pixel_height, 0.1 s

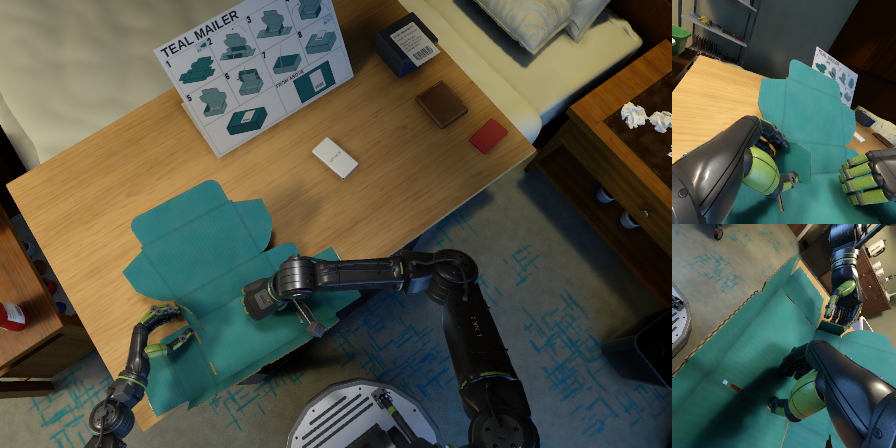R -137 1102 167, 7 97 25, -87 18 -45, 39, tips 15 19 125, 21 73 125, 4 74 126, -12 75 122, -28 77 109. L -329 1067 118, 74 44 51, 56 4 -83, 39, tips 15 -21 124, 21 -72 125, 4 -79 125, -12 -73 122, -28 -75 110. Base. Camera 1125, 0 95 30, 100 -1 0

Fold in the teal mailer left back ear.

R274304007500499496513t500500500i504526500m500500500r500500500l500500500 L173321059507504504505t500504500i500493500m500502500r500497500l500497500
